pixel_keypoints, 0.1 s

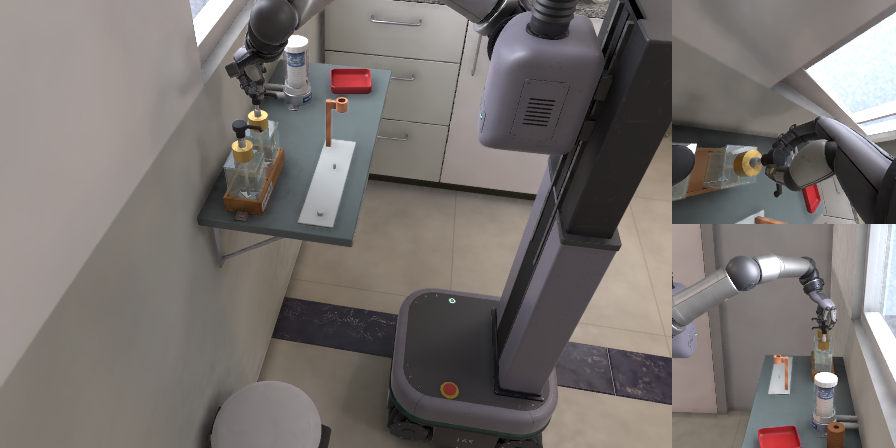R -150 -245 1039, 7 66 75, -58 -58 57, 18, tips 11 23 104, 20 53 105, 6 54 105, -8 36 47. Base. Camera 742, 1 -71 -70

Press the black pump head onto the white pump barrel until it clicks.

R407222508423313511416305503t503521493i498491497m499490496r500500500 B500500500
